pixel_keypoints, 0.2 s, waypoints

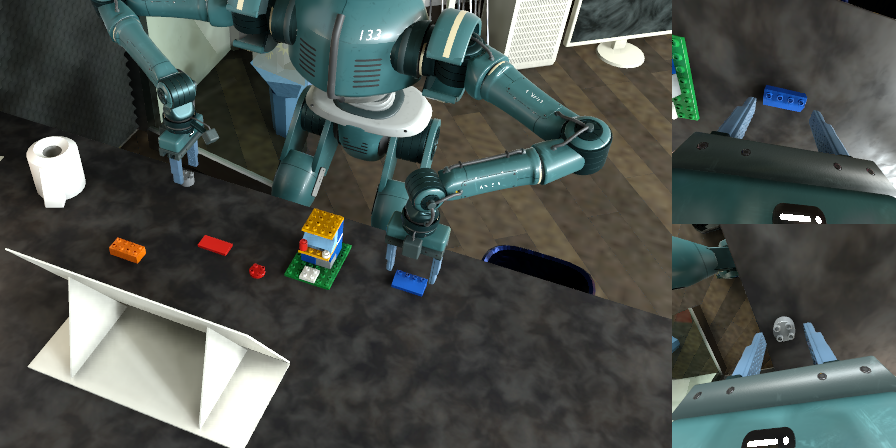R -330 -120 1714, -5 71 70, -37 64 -67, 54. L 147 89 1514, -5 71 70, 93 29 -23, 76. Base. Camera 1169, 4 -71 -70

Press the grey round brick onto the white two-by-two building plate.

R346359505357411503344436507 B500500500
